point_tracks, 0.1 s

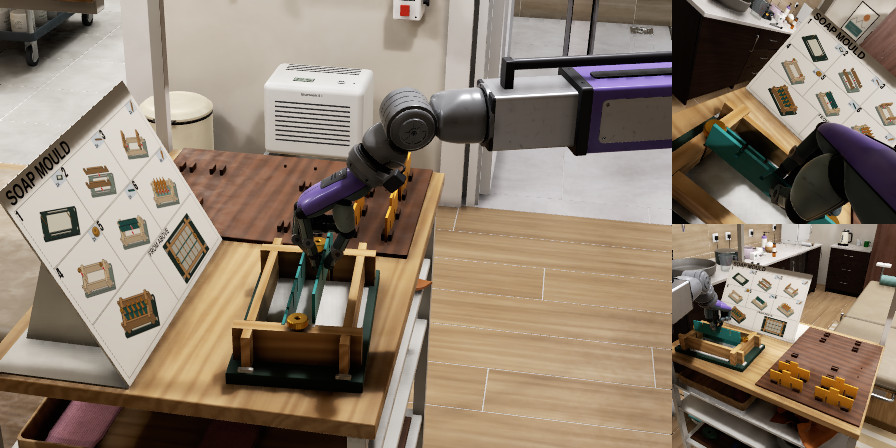R -17 49 1537, 0 91 42, -100 -2 6, 0, tips 16 41 121, 21 56 121, 5 56 121, -8 31 78, -18 32 70. Base. Camera 851, 1 -89 -45
0: (321.7, 177.9, 1.487)
1: (329.8, 259.0, 1.537)
2: (315.0, 258.7, 1.538)
3: (0.016, 0.041, 0.121)
4: (0.021, 0.056, 0.121)
5: (0.005, 0.056, 0.121)
6: (-0.008, 0.031, 0.078)
7: (-0.018, 0.032, 0.070)
base: (0.000, 0.000, 0.000)

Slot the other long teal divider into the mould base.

0: (322.0, 181.2, 1.490)
1: (329.9, 262.1, 1.539)
2: (315.4, 261.8, 1.540)
3: (0.017, 0.047, 0.119)
4: (0.021, 0.053, 0.120)
5: (0.005, 0.053, 0.120)
6: (-0.009, 0.031, 0.078)
7: (-0.018, 0.032, 0.071)
